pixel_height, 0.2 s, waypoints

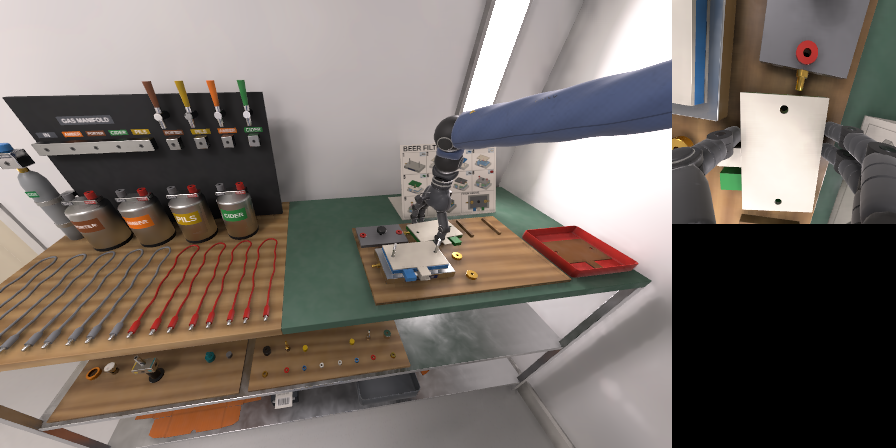R 335 507 657, -1 100 0, -25 -1 97, 104, tips 0 -67 177, 15 60 178, -15 59 178. Base. Camera 540, 0 59 81, 100 0 0

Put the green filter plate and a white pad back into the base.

R426229032499500500495t500503500i500495501m500498501 B500500500
